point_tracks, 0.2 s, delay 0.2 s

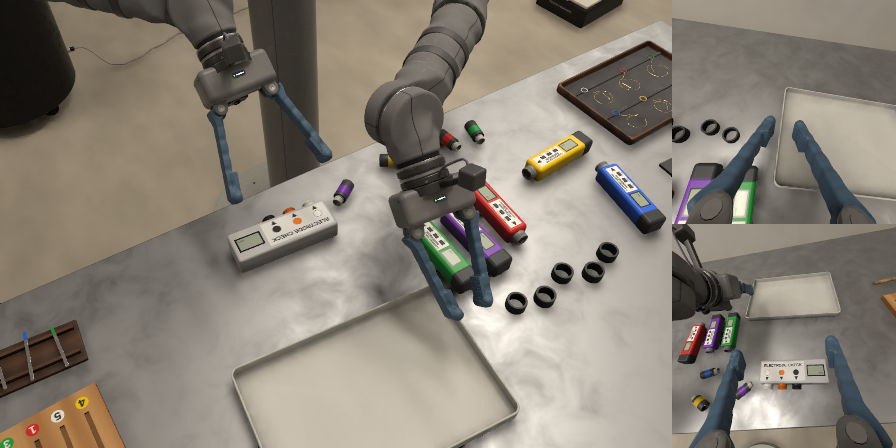R -76 -68 847, 42 90 10, -83 43 -35, 124. L 169 101 804, 33 94 7, -90 34 -27, 28. Camera 1566, 0 -62 -78
0: (240.3, 91.7, 0.835)
1: (323.6, 152.3, 0.872)
2: (232.0, 195.2, 0.822)
10: (435.7, 213.5, 0.796)
11: (449.9, 308.1, 0.798)
12: (481.3, 294.2, 0.811)

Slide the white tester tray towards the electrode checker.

0: (240.2, 91.8, 0.835)
1: (323.5, 152.4, 0.873)
2: (231.9, 195.3, 0.823)
10: (435.9, 227.2, 0.817)
11: (449.7, 319.4, 0.818)
12: (480.4, 305.6, 0.832)
